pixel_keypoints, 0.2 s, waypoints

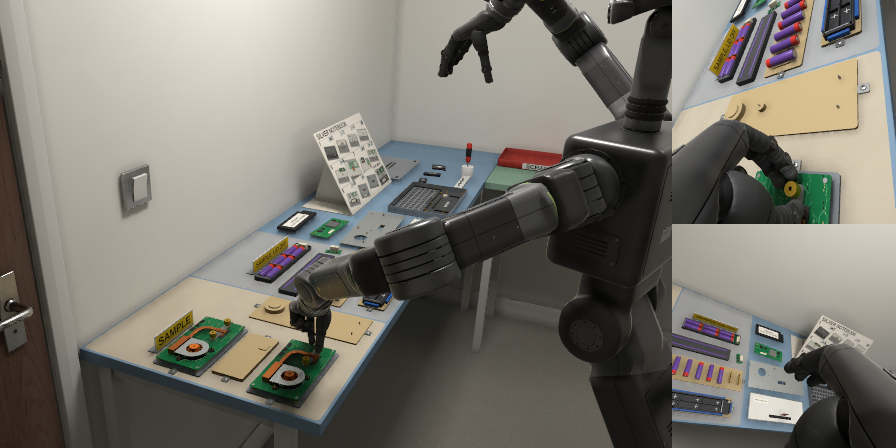R 281 -325 1306, -2 93 37, -70 -28 65, 96, tips 15 -12 123, 21 106 124, 4 106 125, -13 107 122, -28 104 102. L -39 245 1242, -3 93 37, 18 37 -91, 18, tips 15 -31 124, 23 -64 125, 7 -63 125, -10 -41 65, -21 -39 60. Base. Camera 725, 3 -93 -37

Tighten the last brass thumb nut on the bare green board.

R633189500 L482598500484682503479670497t500499500i500500500m500500499r500501501l500500500 B500500500
